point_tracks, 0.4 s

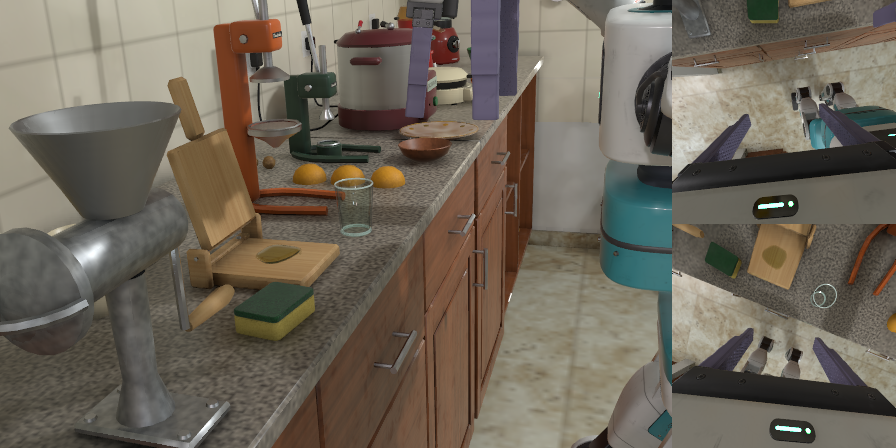R 114 -172 1065, -7 96 26, 12 -25 96, 112. L 168 -135 779, 6 94 32, 34 -32 88, 128. Camera 416, -6 -94 -32
0: (422.9, 16.4, 1.033)
1: (414.0, 108.0, 1.002)
2: (415.4, 98.8, 1.128)
10: (496.7, -26.4, 0.740)
11: (505.1, 83.0, 0.844)
12: (483.8, 107.3, 0.714)

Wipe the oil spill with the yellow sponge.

0: (405.9, 48.1, 1.023)
1: (398.4, 137.5, 0.982)
2: (380.1, 131.5, 1.101)
10: (496.7, -26.4, 0.740)
11: (505.1, 82.9, 0.844)
12: (483.9, 107.3, 0.714)
